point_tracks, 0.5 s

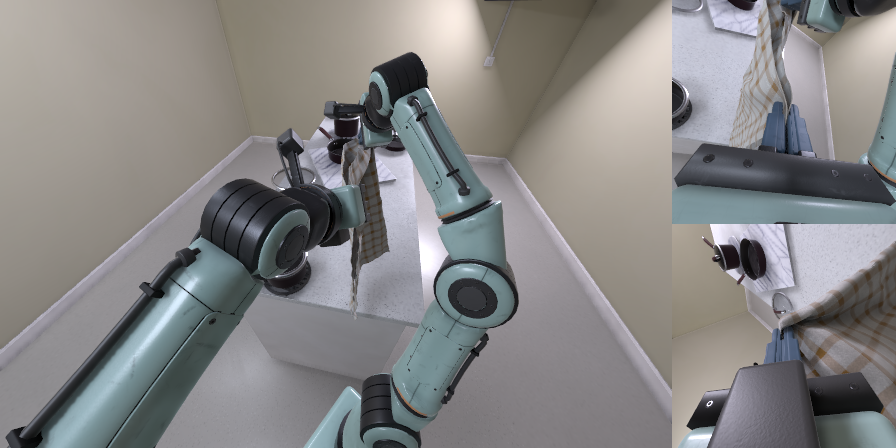R 70 -209 544, -8 -5 100, 14 99 6, 2. L 31 -35 382, 42 -17 89, 89 -13 -44, 7. Camera 1623, 0 -72 -69
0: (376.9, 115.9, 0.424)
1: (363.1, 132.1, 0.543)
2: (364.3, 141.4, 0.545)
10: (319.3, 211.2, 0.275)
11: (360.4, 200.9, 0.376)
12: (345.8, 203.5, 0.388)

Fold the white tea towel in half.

0: (364.1, 118.6, 0.469)
1: (353.5, 125.3, 0.583)
2: (351.6, 133.2, 0.587)
10: (302.3, 196.6, 0.317)
11: (339.7, 183.0, 0.418)
12: (327.6, 186.0, 0.429)
